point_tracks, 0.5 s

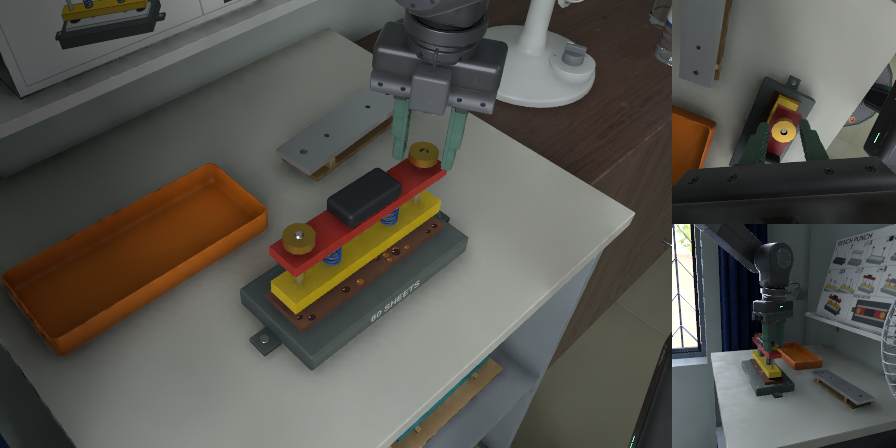R 87 -73 685, -3 69 73, 96 23 -17, 38. Camera 576, 3 -69 -73
0: (440.9, 42.4, 0.598)
1: (395.0, 142.8, 0.690)
2: (452.4, 155.0, 0.680)

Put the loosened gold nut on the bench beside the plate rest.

0: (441.0, 42.9, 0.598)
1: (413.9, 131.0, 0.704)
2: (433.6, 168.5, 0.666)
